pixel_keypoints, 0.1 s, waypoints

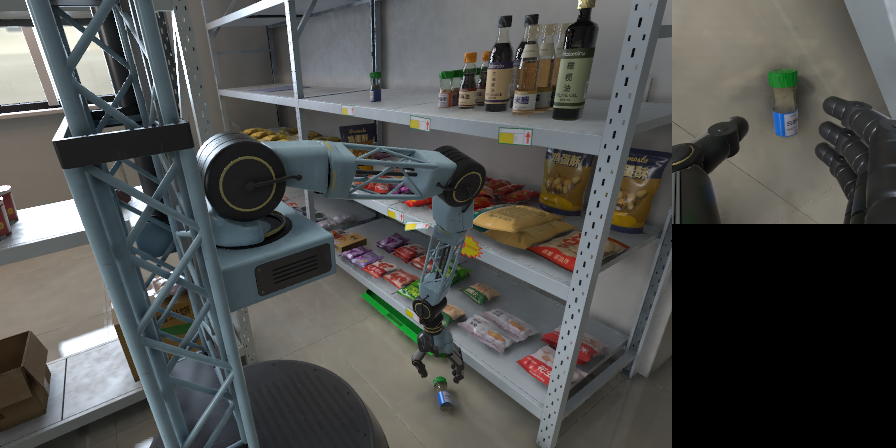R 351 499 1284, 21 91 37, 97 -13 -22, 79, tips 0 -52 176, 30 50 178, 0 50 178, -30 50 178. Camera 1119, -7 -91 -40

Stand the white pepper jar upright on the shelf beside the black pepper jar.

R598679503586721505619719502t500500500i500500500m500500500r500500500
